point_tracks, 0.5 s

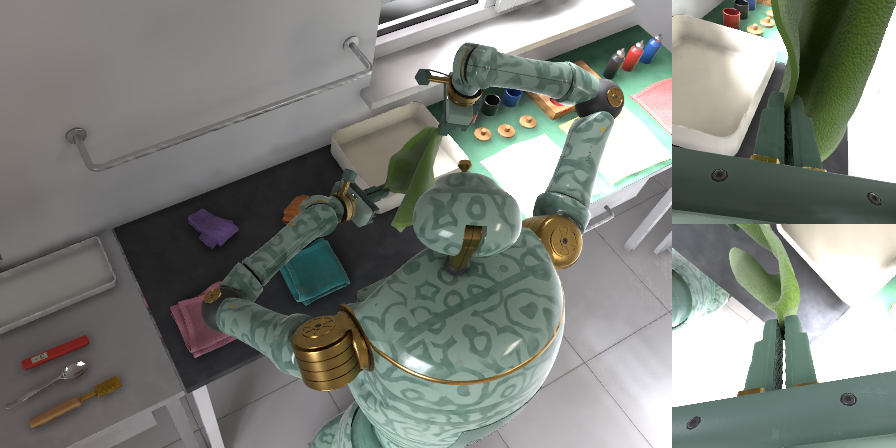R 233 -207 1395, -14 42 90, 7 -90 44, 5. L 112 -79 1552, 73 -30 62, 61 69 -39, 3. Base. Camera 1451, 6 -56 -83
0: (460.4, 93.1, 1.288)
1: (443.2, 131.5, 1.390)
2: (443.2, 122.0, 1.401)
10: (345.8, 204.0, 1.478)
11: (384.7, 193.3, 1.548)
12: (378.7, 187.0, 1.556)
base: (0.000, 0.000, 0.000)

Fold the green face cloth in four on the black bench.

0: (467.3, 99.2, 1.312)
1: (449.7, 137.1, 1.413)
2: (447.7, 126.7, 1.424)
10: (342.8, 194.4, 1.422)
11: (376.2, 195.7, 1.513)
12: (371.2, 189.6, 1.520)
